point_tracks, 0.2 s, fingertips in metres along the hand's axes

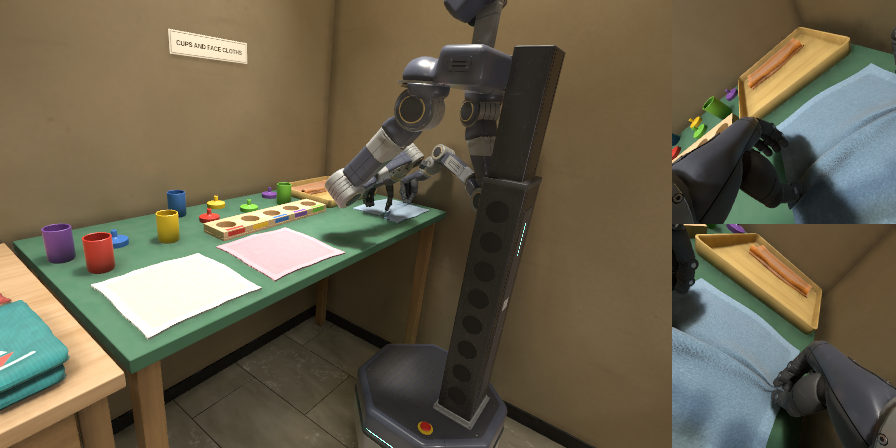R 294 -98 1546, -11 95 31, -77 -27 58, 2, tips 16 35 125, 21 52 126, 4 52 126, -13 47 122, -27 49 109. L 162 -71 1394, -5 93 38, 77 28 -58, 52, tips 15 -13 124, 21 -80 125, 4 -81 125, -12 -81 122, -28 -82 109. Base. Camera 417, 7 -94 -33
0: (410.5, 170.8, 1.509)
1: (408.0, 200.0, 1.539)
2: (403.3, 198.8, 1.552)
3 thumb: (0.016, 0.035, 0.125)
4 index: (0.021, 0.052, 0.126)
5 middle: (0.004, 0.052, 0.126)
6 ring: (-0.013, 0.047, 0.122)
7 little: (-0.027, 0.049, 0.109)
10: (381.4, 172.8, 1.349)
11: (386.4, 206.5, 1.373)
12: (370.4, 201.7, 1.415)
13 thumb: (0.015, -0.013, 0.124)
14 index: (0.021, -0.080, 0.125)
15 middle: (0.004, -0.081, 0.125)
16 ring: (-0.012, -0.081, 0.122)
17 little: (-0.028, -0.082, 0.109)
base: (0.000, 0.000, 0.000)

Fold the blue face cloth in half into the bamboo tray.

0: (410.7, 169.4, 1.507)
1: (408.0, 198.6, 1.538)
2: (403.8, 197.5, 1.549)
3 thumb: (0.015, 0.038, 0.124)
4 index: (0.021, 0.048, 0.125)
5 middle: (0.004, 0.050, 0.125)
7 little: (-0.028, 0.050, 0.109)
10: (383.6, 172.4, 1.342)
11: (388.6, 206.2, 1.366)
12: (372.5, 201.5, 1.408)
15 middle: (0.004, -0.080, 0.125)
16 ring: (-0.012, -0.080, 0.122)
